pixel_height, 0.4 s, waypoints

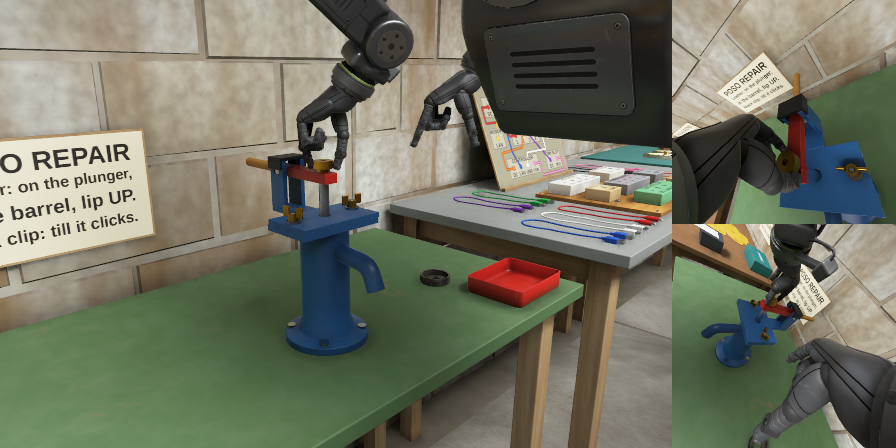R 178 102 861, 0 100 0, -99 0 13, 60, tips 12 -10 103, 13 88 104, 5 36 62, -8 34 55, -18 33 50. L -22 121 786, 0 100 0, 94 0 -34, 17, tips 13 -18 105, 12 -59 105, 6 -37 62, -8 -34 55, -18 -33 50. Base. Camera 414, -1 27 96, 100 2 0

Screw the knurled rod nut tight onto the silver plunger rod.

R442140312500500500501t500500500i500500500m500500500r500500499l499500499 L321161293499507501483t501492499i501507499m500500497r499500497l500500498 B500500500
